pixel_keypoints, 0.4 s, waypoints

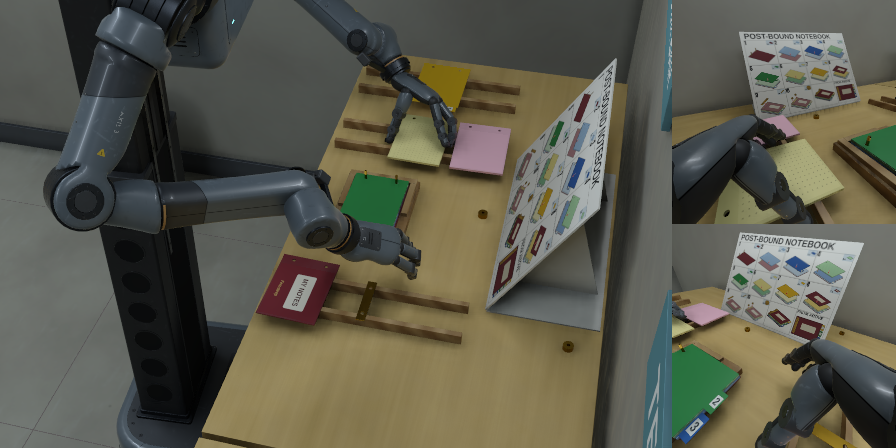R 73 50 1761, 2 33 94, 100 8 -5, 96, tips 17 -12 122, 29 104 124, 6 106 125, -18 106 121. L 166 -170 2051, -4 99 12, -94 -8 34, 96, tips 17 13 122, 29 -105 124, 6 -107 124, -18 -107 121. Base. Camera 1288, -2 -74 -67

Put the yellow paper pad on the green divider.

R543508500t500500500i500502500m500500500r500501500 L585287502t500503499i500496498m500497499r500497499 B500500500
